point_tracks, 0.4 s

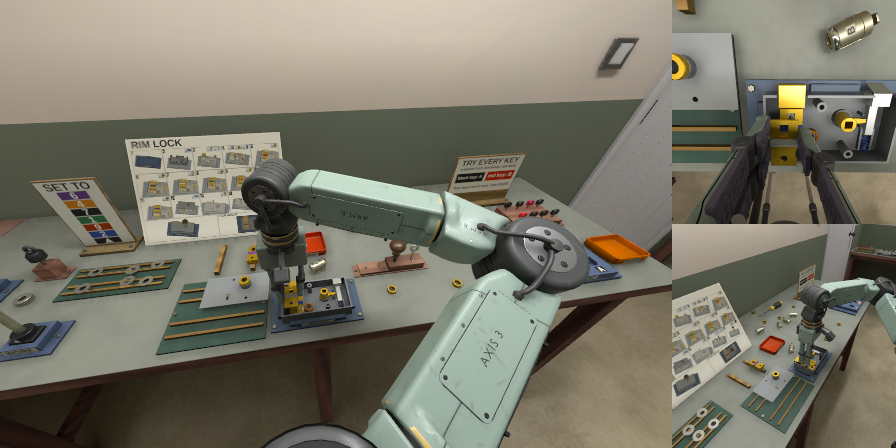R -98 138 515, 0 79 61, 99 -9 13, 27. Base. Camera 490, 0 -79 -61
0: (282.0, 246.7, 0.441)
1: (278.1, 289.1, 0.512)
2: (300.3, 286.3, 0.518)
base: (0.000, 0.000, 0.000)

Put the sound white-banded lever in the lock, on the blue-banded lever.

0: (286.6, 248.8, 0.447)
1: (285.3, 290.1, 0.518)
2: (301.6, 287.9, 0.523)
